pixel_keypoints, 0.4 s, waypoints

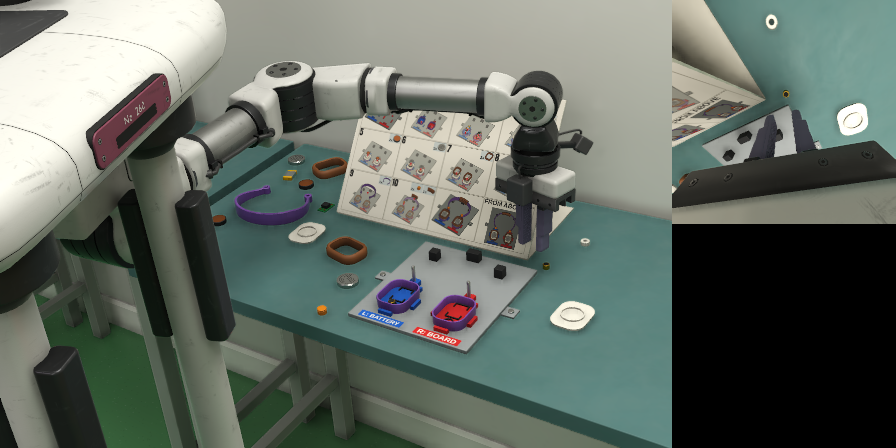R 297 22 1418, 8 87 48, 65 32 -69, 23. Base. Camera 1546, -10 -86 -49

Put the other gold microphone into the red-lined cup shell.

R710435514698531514720546514
